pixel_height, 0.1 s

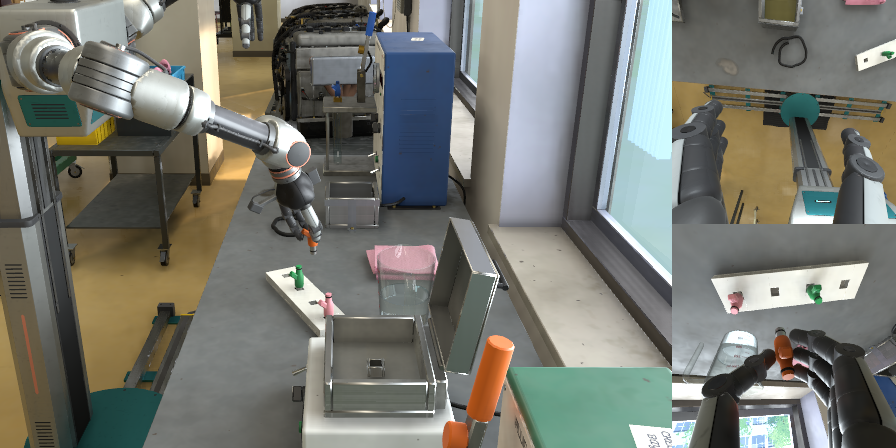R -51 548 1339, 29 92 26, -46 -10 88, 17, tips 0 -18 144, 23 15 145, 0 17 147, -23 15 146. L -224 221 1856, 0 100 0, 1 0 -100, 126, tips 0 76 145, 23 -74 147, 0 -74 147, -23 -74 147. Base. Camera 735, 0 37 93, 100 0 0

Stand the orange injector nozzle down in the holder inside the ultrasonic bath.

R311208237500500501486t500503499i500501500m500496498r500499500 L248037515 B500500500
